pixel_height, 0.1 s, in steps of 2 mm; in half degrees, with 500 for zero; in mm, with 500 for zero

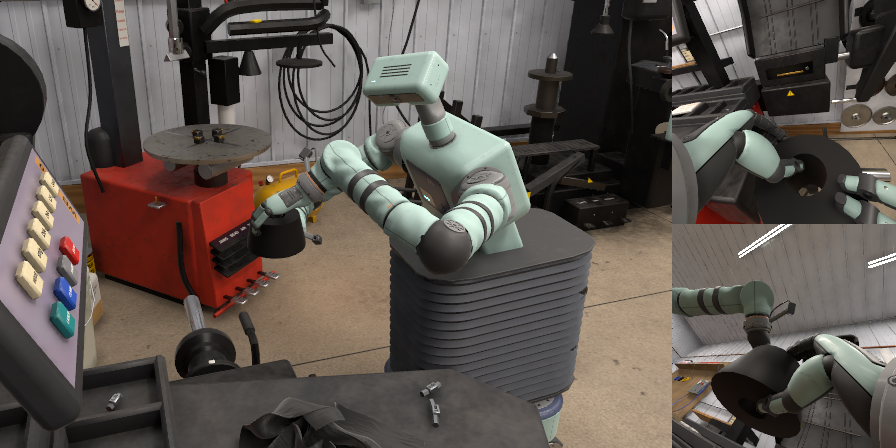R -110 545 1228, -11 1 -99, 2 -100 -1, 64, tips 13 4 105, 18 80 106, 3 80 105. L -140 521 1158, -44 83 34, 68 6 73, 23, tips 15 -21 104, 18 -56 105, 3 -59 105. Camera 1403, 0 41 91, 100 -1 0

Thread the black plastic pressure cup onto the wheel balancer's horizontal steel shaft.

R281221429500500500485t503543489i500472498m500483498 L263224441500500500486t504462480i499526488m500513495
